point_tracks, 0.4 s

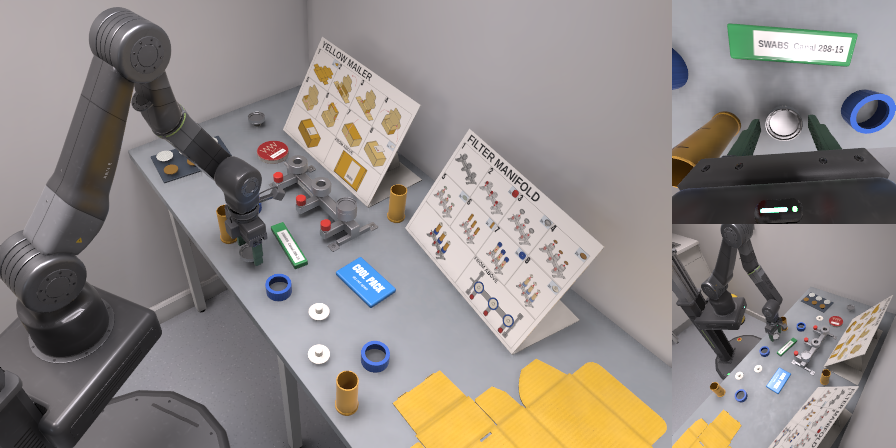R -206 63 1416, 0 70 71, 59 58 -57, 68. Base. Camera 1087, 0 -70 -71
0: (243.6, 213.3, 1.330)
1: (239.9, 238.2, 1.441)
2: (258.3, 260.4, 1.391)
base: (0.000, 0.000, 0.000)

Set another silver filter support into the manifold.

0: (243.6, 213.4, 1.330)
1: (241.9, 240.7, 1.435)
2: (256.1, 257.9, 1.396)
